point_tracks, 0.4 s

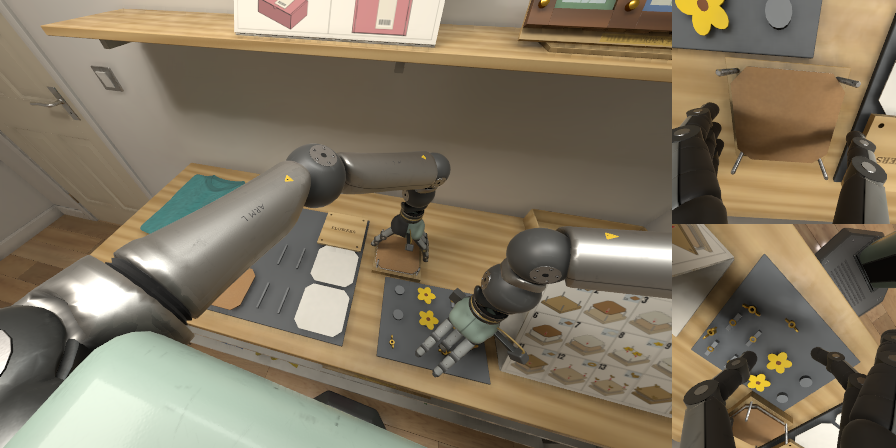R 276 252 561, 1 65 76, -81 46 -38, 62, tips 0 -41 145, 23 102 130, 0 39 146, -23 103 129. L 203 75 772, 1 66 75, -97 -17 16, 126, tips 0 82 141, 23 -79 144, 0 -79 144, -23 -79 143. Base. Head 19 49. Camera 690, 0 -66 -75
0: (477.7, 313.2, 0.470)
1: (466.0, 321.6, 0.577)
2: (443.8, 344.1, 0.545)
3: (0.000, -0.041, 0.145)
4: (0.023, 0.102, 0.130)
5: (0.000, 0.039, 0.146)
6: (-0.023, 0.103, 0.129)
10: (407.5, 221.6, 0.682)
11: (376.2, 242.5, 0.784)
12: (423.0, 251.3, 0.760)
13: (0.000, 0.082, 0.141)
14: (0.023, -0.079, 0.144)
15: (0.000, -0.079, 0.144)
16: (-0.023, -0.079, 0.143)
base: (0.000, 0.000, 0.000)
head: (0.329, 0.850)

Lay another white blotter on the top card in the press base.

0: (477.6, 313.2, 0.470)
1: (466.1, 321.6, 0.577)
2: (443.6, 344.2, 0.545)
10: (392.5, 217.0, 0.655)
11: (362.1, 239.3, 0.757)
12: (410.2, 248.3, 0.734)
13: (0.000, 0.081, 0.141)
14: (0.023, -0.079, 0.143)
15: (0.000, -0.080, 0.143)
16: (-0.023, -0.080, 0.143)
